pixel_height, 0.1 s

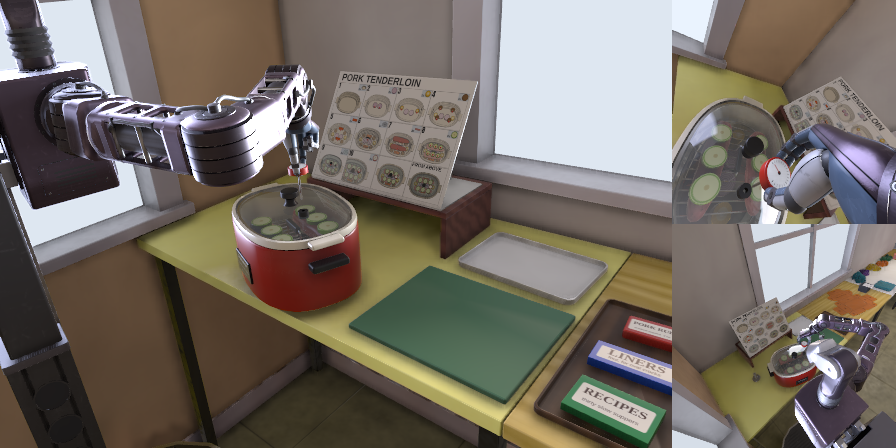R -102 335 993, 0 100 0, 7 0 100, 33, tips 13 16 104, 20 62 105, 5 61 105, -9 36 47, -18 35 43. Base. Camera 628, -3 43 90, 100 8 0

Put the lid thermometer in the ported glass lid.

R298168286500501500485t501515497i499493499m500493498r500500500l501499501 B500500500
